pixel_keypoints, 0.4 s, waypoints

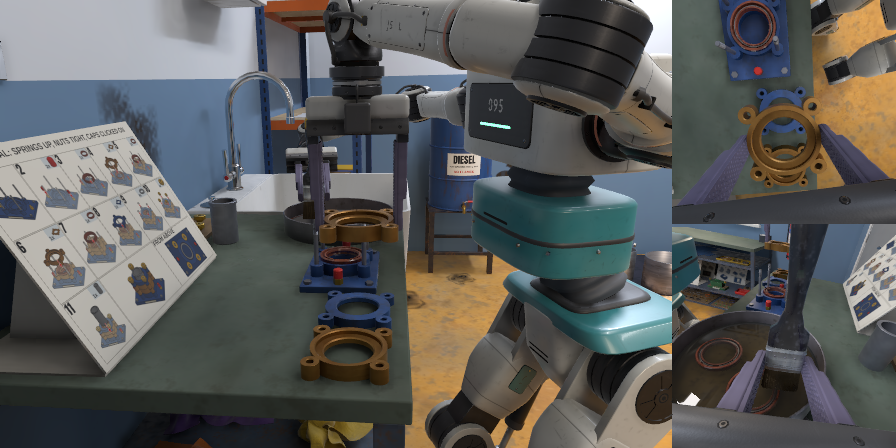R -52 -69 1207, 7 66 -75, -100 4 -6, 50. L 31 -4 705, 2 96 27, 100 -1 -5, 94. Base. Camera 331, -2 -96 -27

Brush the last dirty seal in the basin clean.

R504409503521453504495455505 L520359500559491500484492499 B500500500
